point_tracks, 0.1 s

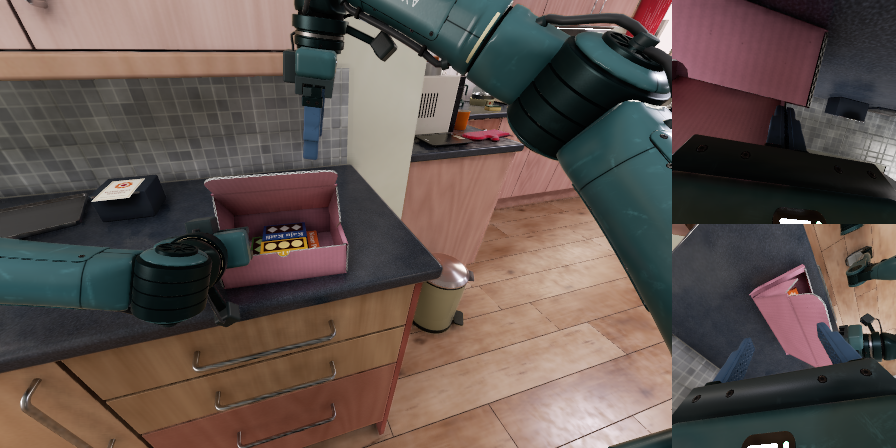R -35 -136 411, -11 78 61, -2 62 -79, 88. L -196 21 451, -19 -17 97, -98 14 -16, 2. Base. Camera 356, 0 -84 -55
0: (318.2, 46.9, 0.338)
1: (315.4, 126.5, 0.454)
2: (309.4, 150.9, 0.369)
10: (201.2, 255.0, 0.335)
11: (216.1, 236.1, 0.449)
12: (229.5, 234.2, 0.453)
base: (0.000, 0.000, 0.000)

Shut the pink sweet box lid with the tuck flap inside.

0: (289.6, 48.8, 0.349)
1: (294.4, 128.8, 0.462)
2: (292.3, 149.7, 0.374)
10: (201.4, 255.4, 0.336)
11: (216.7, 236.2, 0.450)
12: (228.7, 234.5, 0.453)
